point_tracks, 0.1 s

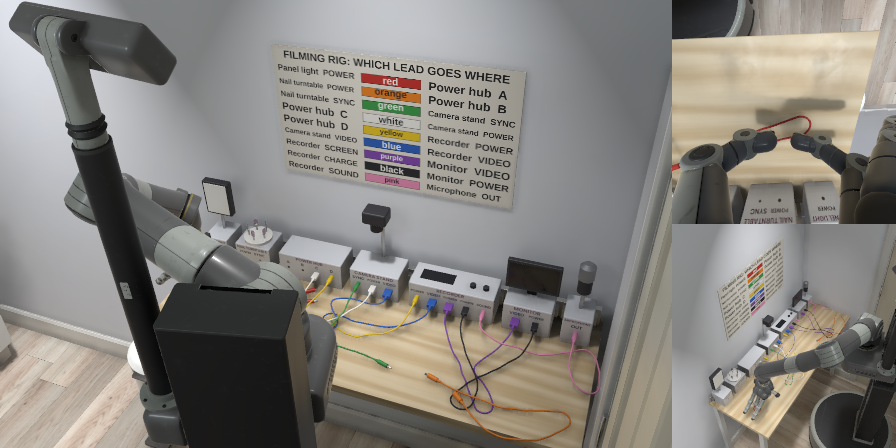R -351 176 1897, 7 77 64, -88 -25 40, 16, tips 0 -21 158, 30 125 157, 0 18 160, -30 122 159. Base. Camera 1312, -6 -81 -59
0: (194.6, 255.7, 1.821)
1: (208.9, 290.7, 1.890)
2: (198.1, 286.9, 1.904)
3: (0.000, -0.021, 0.158)
4: (0.030, 0.125, 0.157)
5: (0.000, 0.018, 0.160)
6: (-0.030, 0.122, 0.159)
base: (0.000, 0.000, 0.000)

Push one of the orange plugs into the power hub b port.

0: (177.1, 263.1, 1.824)
1: (191.9, 297.4, 1.895)
2: (181.6, 293.2, 1.910)
5: (0.000, 0.019, 0.160)
6: (-0.030, 0.126, 0.156)
